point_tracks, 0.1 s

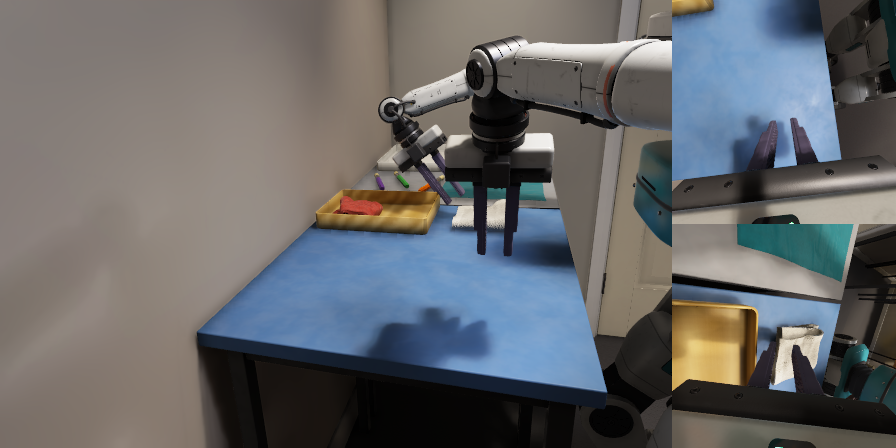R 291 -72 1184, 60 80 5, 70 -50 -52, 28. L 232 30 698, 16 82 56, 94 4 -33, 24. Base. Camera 416, -7 -94 -34
0: (423.6, 154.9, 1.178)
1: (444.4, 199.0, 1.196)
2: (460.6, 188.6, 1.171)
10: (496.0, 171.4, 0.631)
11: (510.0, 244.3, 0.690)
12: (478.0, 242.6, 0.705)
base: (0.000, 0.000, 0.000)

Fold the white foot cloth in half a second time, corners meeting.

0: (423.6, 158.0, 1.174)
1: (444.2, 201.9, 1.196)
2: (460.6, 191.4, 1.173)
10: (496.2, 171.2, 0.631)
11: (510.2, 244.1, 0.690)
12: (478.2, 242.3, 0.705)
